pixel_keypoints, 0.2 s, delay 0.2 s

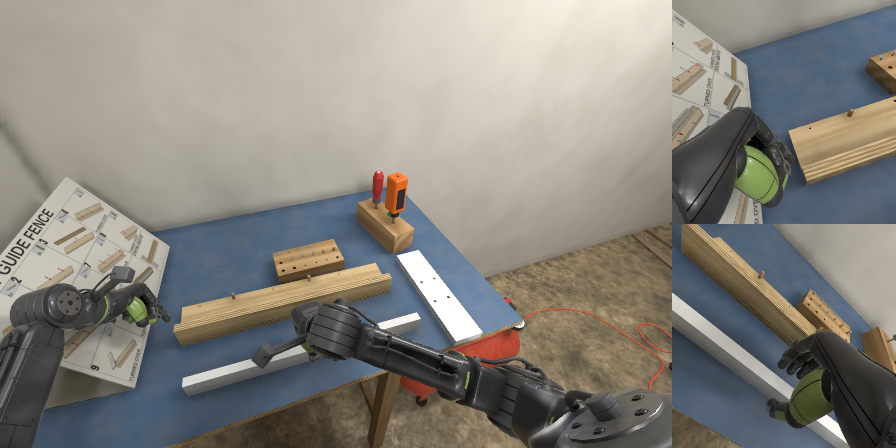R -57 245 639, 0 77 63, -39 -58 71, 40, tips 14 19 124, 21 74 125, 4 74 125, -13 75 122, -28 77 109. L -366 201 670, 44 68 59, 34 48 -81, 0, tips 21 -44 80, 17 -47 124, 6 -44 75, -10 -40 66, -22 -38 59. Base. Camera 1447, 0 -78 -63

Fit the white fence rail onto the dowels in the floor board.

R467633528477705522466665527t500500500i500500500m500500500r500500500l500500500 L281592500328644500329634500t500500500i500499501m500501500r500500500l501500501 B500500500
